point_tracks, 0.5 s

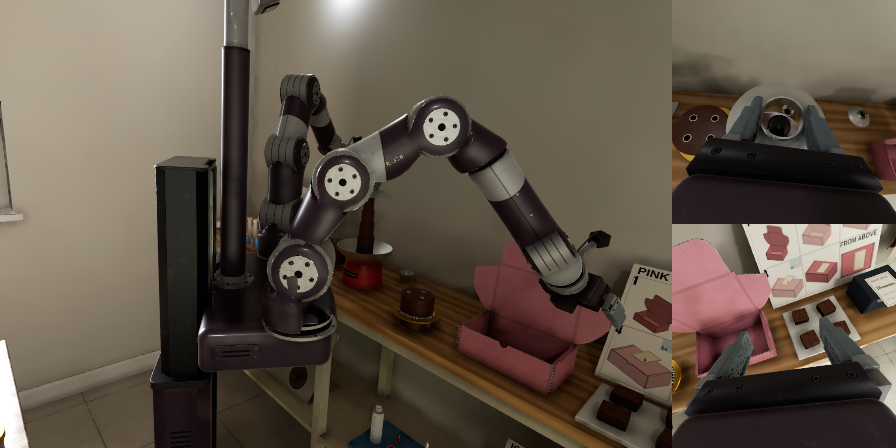R 488 162 780, 64 53 55, 52 23 -82, 94. L 122 -142 1415, 64 49 59, 57 22 -79, 59. Base. Camera 543, 7 -97 -23
0: (567.7, 278.5, 0.713)
1: (559.1, 295.8, 0.827)
2: (620.4, 319.4, 0.733)
10: (348.7, 162.4, 1.344)
11: (377.1, 183.9, 1.384)
12: (362.8, 180.8, 1.446)
base: (0.000, 0.000, 0.000)

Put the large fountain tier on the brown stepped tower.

0: (567.7, 278.5, 0.713)
1: (559.1, 295.8, 0.826)
2: (620.4, 319.5, 0.732)
10: (346.6, 183.1, 1.359)
11: (374.2, 203.0, 1.403)
12: (361.9, 199.6, 1.458)
